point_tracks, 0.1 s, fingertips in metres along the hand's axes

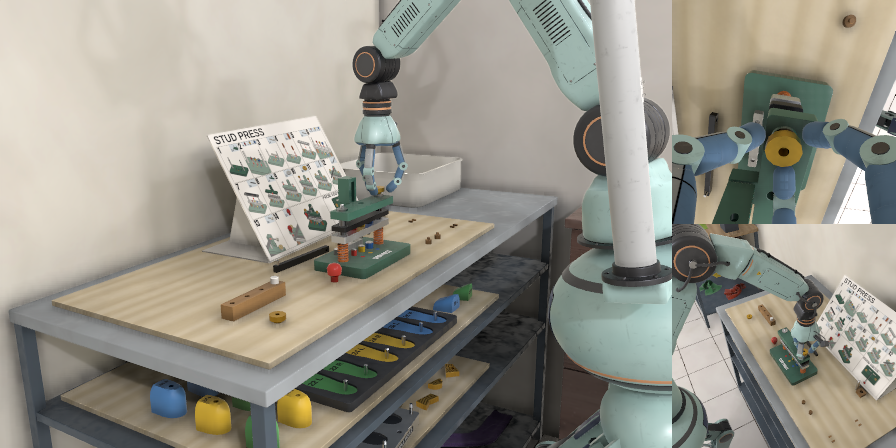R 89 -80 1432, 3 97 25, 59 19 -79, 33, tips 0 -25 146, 22 12 146, -21 12 146. Base. Camera 441, -3 -97 -25
0: (376.3, 128.2, 1.402)
1: (369.1, 183.4, 1.453)
2: (385.2, 187.0, 1.411)
3 thumb: (0.000, -0.025, 0.146)
4 index: (0.022, 0.012, 0.146)
5 middle: (-0.021, 0.012, 0.146)
base: (0.000, 0.000, 0.000)

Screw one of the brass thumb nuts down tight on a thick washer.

0: (376.4, 128.2, 1.402)
1: (369.2, 183.4, 1.453)
2: (385.3, 187.0, 1.411)
3 thumb: (0.000, -0.024, 0.146)
4 index: (0.021, 0.012, 0.146)
